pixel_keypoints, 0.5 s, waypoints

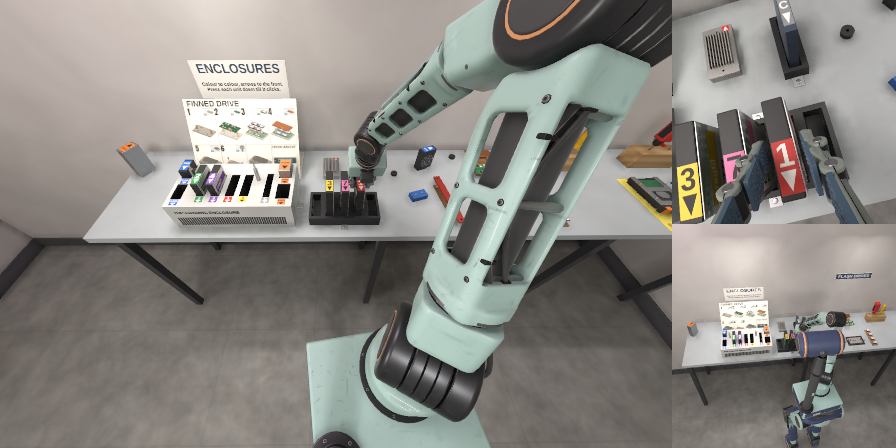R 79 -134 776, 0 19 98, 100 -1 0, 38. Base. Head -9 53. Camera 689, 0 -61 -79

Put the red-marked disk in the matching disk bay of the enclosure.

R528414499520437499526437499 B500500500
